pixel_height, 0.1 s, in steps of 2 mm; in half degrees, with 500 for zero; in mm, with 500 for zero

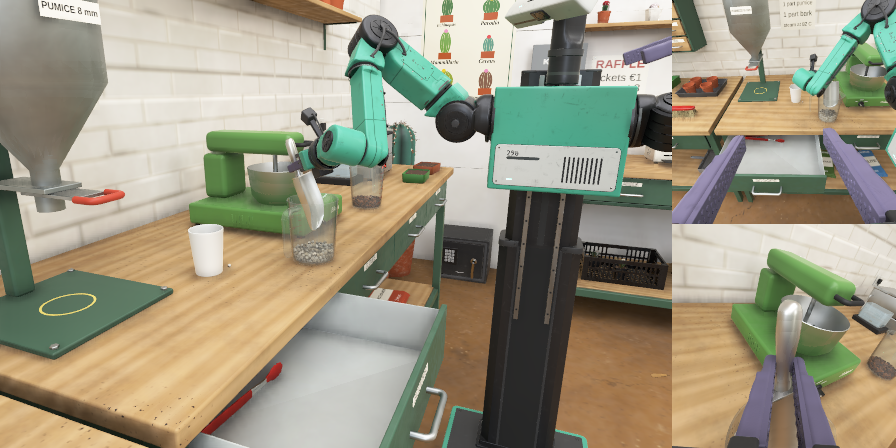R -90 167 1066, -45 30 84, 84 -20 51, 16. L 412 -44 665, -89 35 29, 30 -3 95, 80. Camera 1246, 0 28 96, 100 0 0

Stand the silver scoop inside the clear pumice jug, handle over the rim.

R298177526500500502484 L642054645500500500500
